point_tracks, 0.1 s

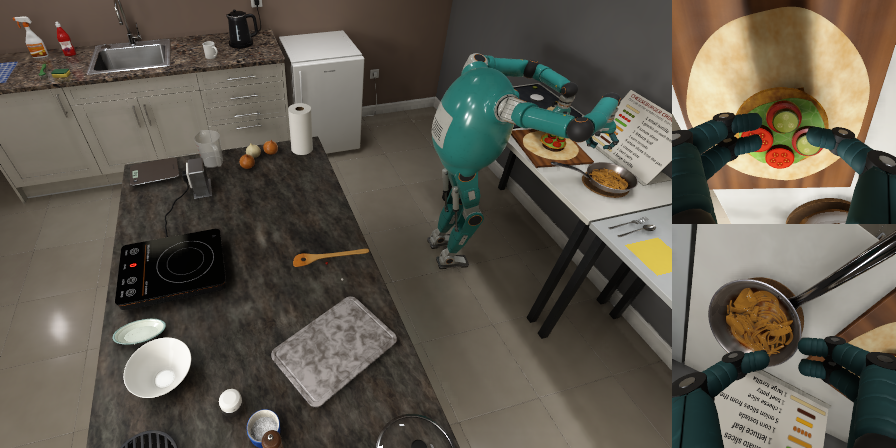R 1212 -350 1963, 20 73 65, -72 -34 60, 26, tips 0 -22 129, 12 21 131, -12 21 131. L 1152 -491 2257, 2 71 70, 100 -7 4, 40, tips 0 29 129, 12 -28 131, -12 -28 131. Base. Camera 2151, 0 -72 -69
0: (603.9, 123.9, 1.884)
1: (604.0, 148.0, 1.949)
2: (593.1, 145.7, 1.977)
3: (0.000, -0.022, 0.129)
4: (0.012, 0.021, 0.131)
5: (-0.012, 0.021, 0.131)
10: (560.7, 109.8, 2.172)
11: (558.4, 129.8, 2.258)
12: (547.3, 130.5, 2.255)
13: (0.000, 0.029, 0.129)
14: (0.012, -0.028, 0.131)
15: (-0.012, -0.028, 0.131)
base: (0.000, 0.000, 0.000)

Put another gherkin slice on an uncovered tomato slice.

0: (603.9, 123.8, 1.884)
1: (604.0, 148.0, 1.949)
2: (593.1, 145.7, 1.977)
4: (0.012, 0.020, 0.130)
10: (557.5, 103.9, 2.197)
11: (555.1, 123.9, 2.282)
12: (544.1, 124.6, 2.279)
